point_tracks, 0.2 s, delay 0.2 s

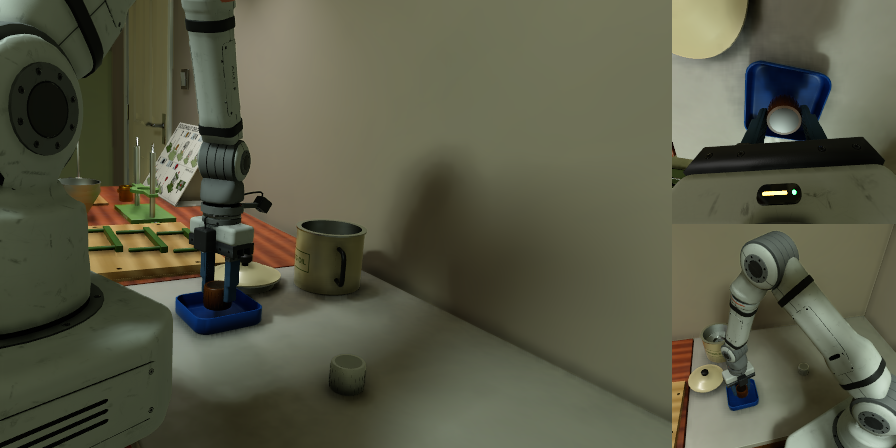R -202 114 879, -9 97 21, 80 20 -57, 46. Base. Camera 370, 8 -97 -22
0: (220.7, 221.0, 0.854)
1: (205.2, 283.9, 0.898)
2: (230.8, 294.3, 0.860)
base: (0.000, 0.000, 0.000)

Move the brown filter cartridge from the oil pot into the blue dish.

0: (220.1, 232.9, 0.858)
1: (206.5, 295.7, 0.899)
2: (228.2, 305.0, 0.867)
